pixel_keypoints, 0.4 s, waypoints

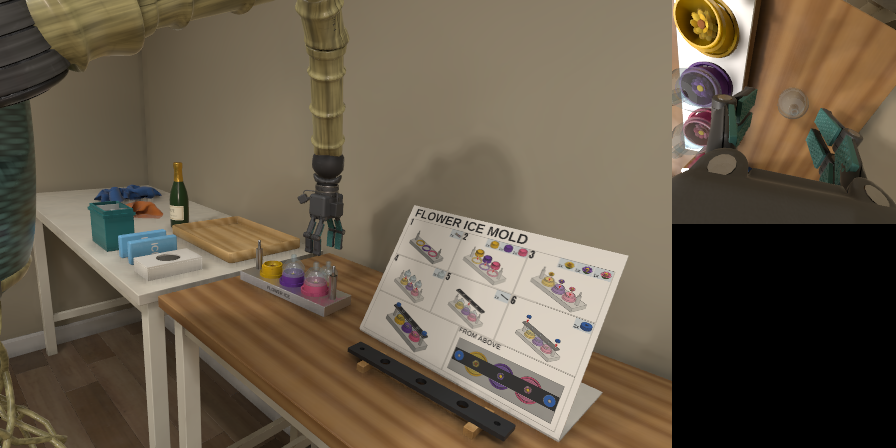R -33 61 1182, -6 97 24, 65 -15 75, 76. Base. Camera 451, 6 -97 -25

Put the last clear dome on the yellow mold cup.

R493480514479547515502537514 B500500500
